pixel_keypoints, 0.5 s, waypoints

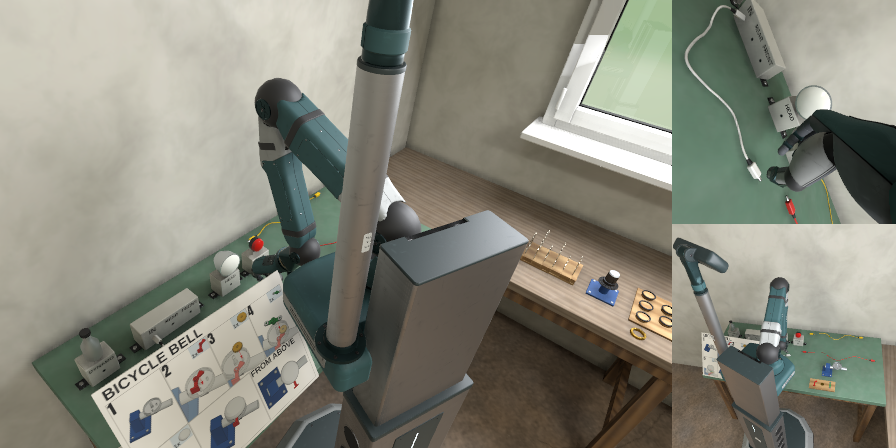R -191 167 1218, -2 58 82, -95 -26 17, 11, tips 15 28 124, 15 66 126, 6 43 74. Camera 953, 9 -79 -61

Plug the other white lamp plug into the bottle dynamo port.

R430574525439605523431601522t500500500i500500500m500500500
